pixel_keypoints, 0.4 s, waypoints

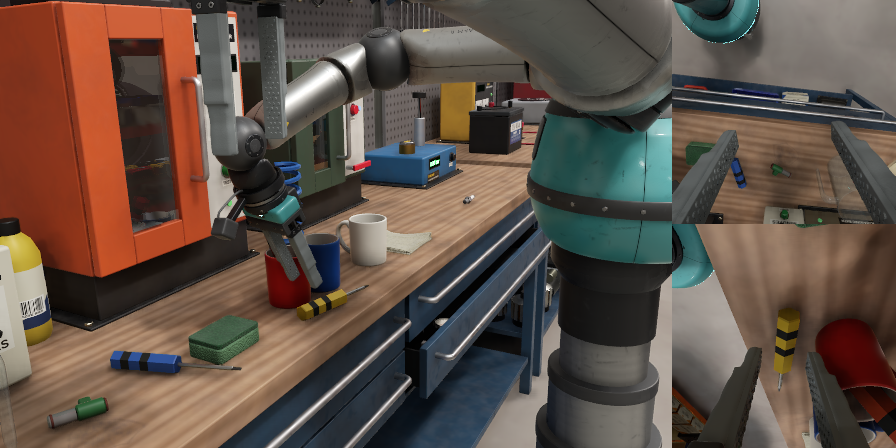R -49 75 917, 33 78 53, -72 -16 68, 38. L -67 -74 496, 4 96 27, -33 26 -91, 80. Camera 384, -4 -96 -26

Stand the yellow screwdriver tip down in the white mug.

R453527535495624534468610532 L404130500
